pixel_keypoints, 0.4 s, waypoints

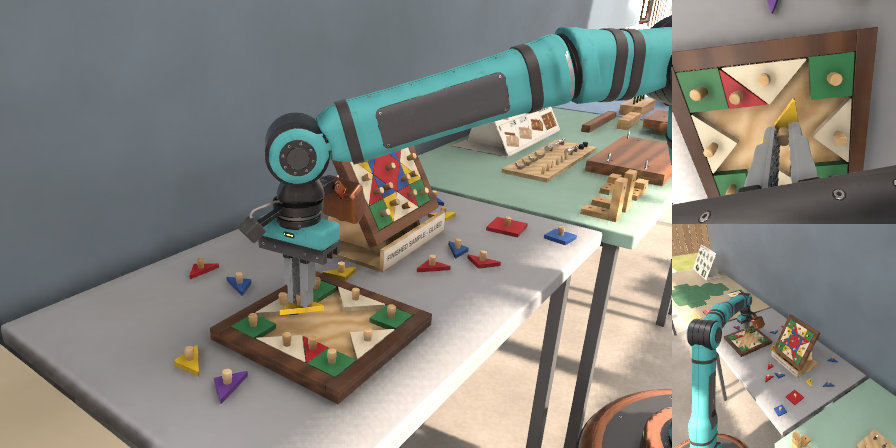R -53 105 904, 0 92 39, -86 -20 47, 11. Base. Camera 526, 1 -92 -39

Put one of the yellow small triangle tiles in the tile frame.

R440506486448621490437615485 B500500500
